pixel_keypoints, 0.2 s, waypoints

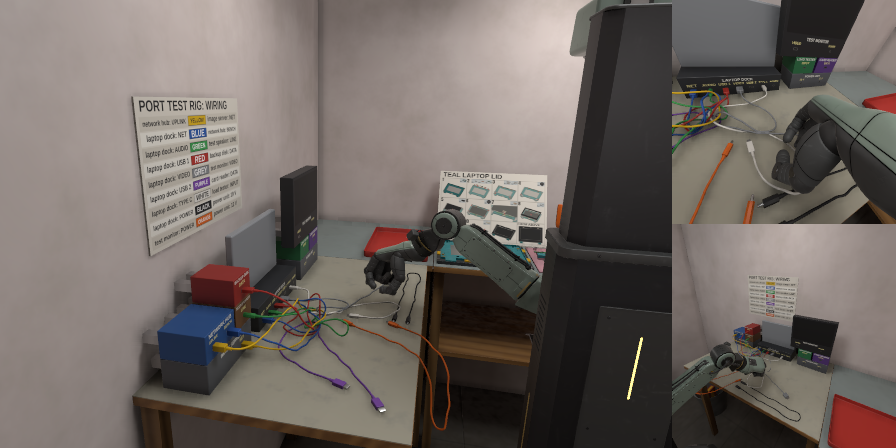R 110 181 1166, -35 93 2, -58 -24 78, 6, tips 22 39 129, 24 74 131, 8 52 90, -13 48 80. Base. Camera 545, 1 -96 -27

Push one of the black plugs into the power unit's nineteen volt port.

R572544500563611494553605496t500500500i500500500m500500500r500500500 B500500500
